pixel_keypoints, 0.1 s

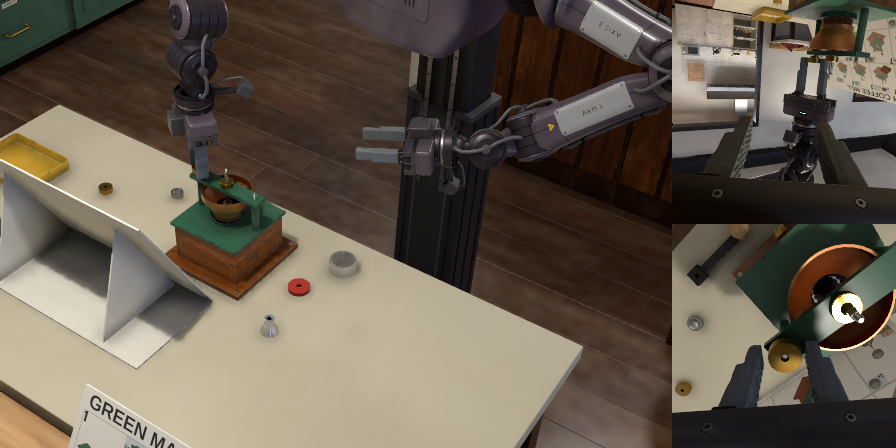R -240 -104 1731, -3 77 64, 36 60 -71, 35. L 53 -139 1705, -97 -6 22, -21 61 -76, 53. Base. Camera 1200, 3 -77 -63

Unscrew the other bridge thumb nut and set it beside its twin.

R359324500366396501361425499 L598383500 B500500500
